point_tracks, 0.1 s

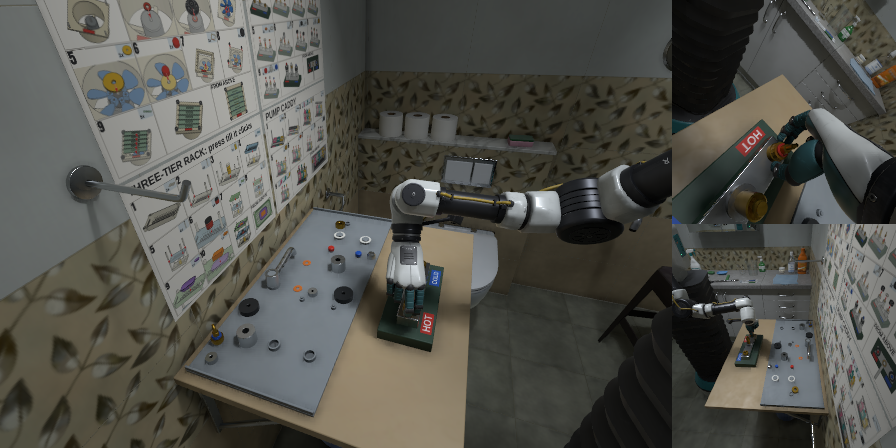R 161 172 742, 2 83 55, -9 55 -83, 32, tips 14 23 124, 23 70 125, 7 70 125, -10 40 66, -22 40 59. Base. Camera 638, -3 -84 -55
0: (414.8, 259.0, 0.676)
1: (407.7, 292.8, 0.764)
2: (409.8, 310.6, 0.720)
3: (0.014, 0.023, 0.124)
4: (0.023, 0.070, 0.125)
5: (0.007, 0.070, 0.125)
6: (-0.010, 0.040, 0.066)
7: (-0.022, 0.040, 0.059)
base: (0.000, 0.000, 0.000)

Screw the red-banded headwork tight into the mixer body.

0: (414.3, 258.6, 0.674)
1: (406.2, 292.6, 0.762)
2: (411.7, 310.3, 0.719)
3: (0.015, 0.023, 0.125)
6: (-0.010, 0.040, 0.065)
7: (-0.021, 0.039, 0.060)
